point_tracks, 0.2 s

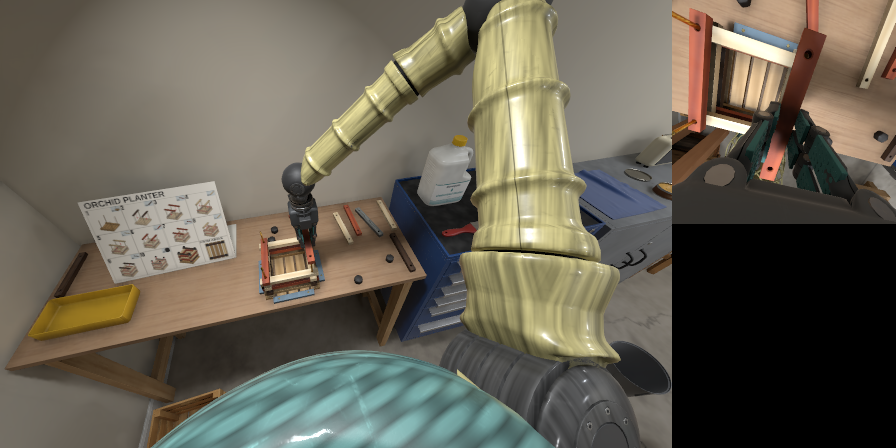R -95 46 790, 0 69 72, 97 -17 16, 21. Base. Head -27 46. Camera 782, 0 -69 -72
0: (302.2, 210.3, 0.704)
1: (299.6, 238.4, 0.787)
2: (312.1, 236.1, 0.793)
base: (0.000, 0.000, 0.000)
head: (-0.472, 0.803)

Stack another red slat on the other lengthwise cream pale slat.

0: (302.6, 213.1, 0.712)
1: (303.2, 240.0, 0.797)
2: (309.2, 238.9, 0.800)
